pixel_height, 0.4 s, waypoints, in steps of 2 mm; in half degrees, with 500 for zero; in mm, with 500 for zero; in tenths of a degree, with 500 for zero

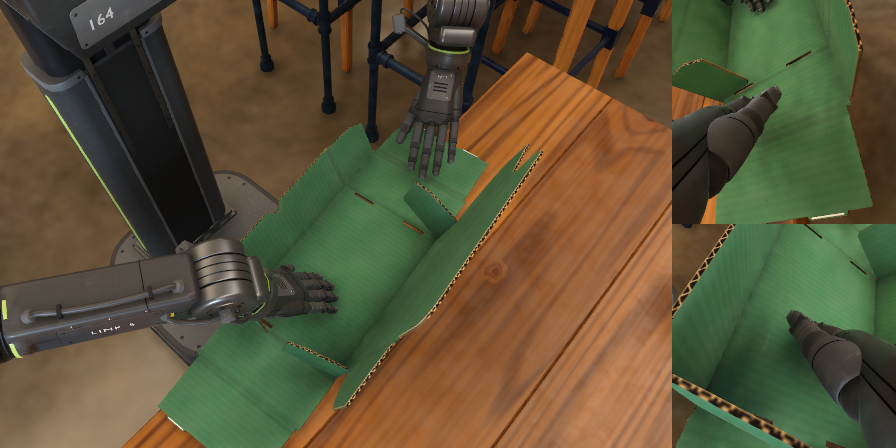R -104 736 293, -21 96 -17, 77 27 58, 26, tips 46 87 62, 23 122 80, 4 129 85, -15 121 82, -33 103 71. L 125 721 603, 3 99 15, 22 -16 96, 25, tips 47 -87 63, 23 -121 81, 4 -129 86, -15 -121 82, -34 -105 70. Base. Camera 1532, -2 86 51, 100 2 0

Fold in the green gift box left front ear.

R268320394497501506485t500500500i500500500m499471521r500500500 L379086403493530503501t500500500i501499500m500500499 B500500500
